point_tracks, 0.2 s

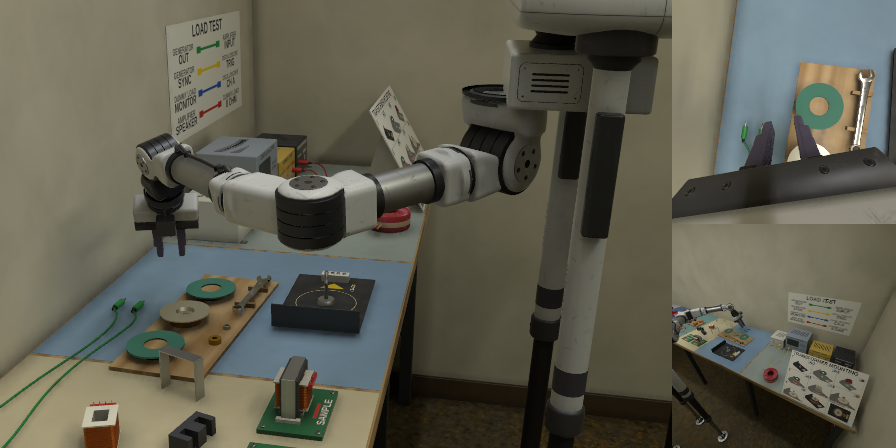R -308 46 1464, -7 71 70, 99 -4 13, 28. Base. Camera 640, 1 -95 -33
0: (164.5, 200.9, 1.380)
1: (156.9, 248.2, 1.461)
2: (183.2, 247.2, 1.467)
base: (0.000, 0.000, 0.000)

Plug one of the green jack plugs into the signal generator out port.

0: (136.5, 213.5, 1.368)
1: (135.1, 260.4, 1.452)
2: (161.0, 261.3, 1.450)
